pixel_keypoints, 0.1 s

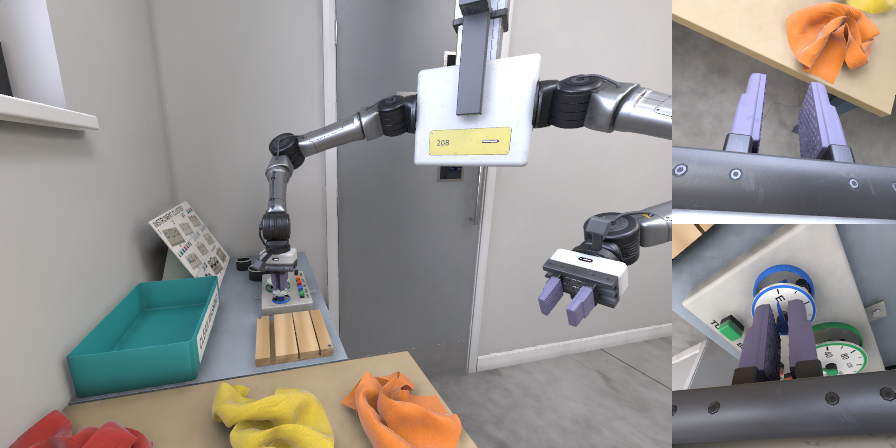R -162 176 887, 2 98 22, -99 -1 14, 11. L 352 131 478, -74 60 -31, -50 -18 85, 29. Base. Camera 1292, -1 -98 -22

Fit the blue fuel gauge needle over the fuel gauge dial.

R441532501447592502441591501 L757551500 B500500500
